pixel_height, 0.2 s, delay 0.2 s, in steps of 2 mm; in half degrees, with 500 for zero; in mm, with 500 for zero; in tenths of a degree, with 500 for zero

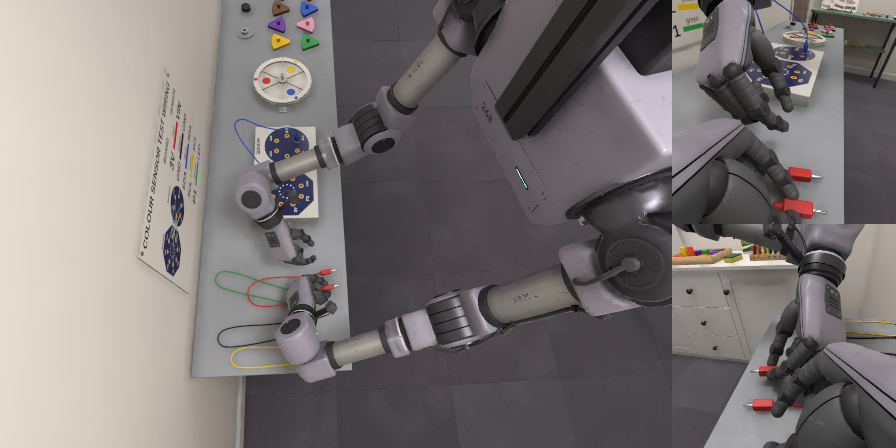R -14 956 314, 60 79 12, 0 15 -99, 11, tips 15 28 124, 22 65 126, 5 44 74, -11 40 66, -27 38 60. L 26 983 224, 56 79 25, 57 -15 -81, 0, tips 13 -36 124, 21 -57 125, 5 -43 69, -11 -40 61, -27 -37 55. Base. Camera 1812, 5 92 38, 100 -6 0

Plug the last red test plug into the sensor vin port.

R309267426500496500499t500500500i500500500m500500500r500500499l500500500 L321306421500500500500t503494499i499507497m500500496r500500497l500500498 B500500500
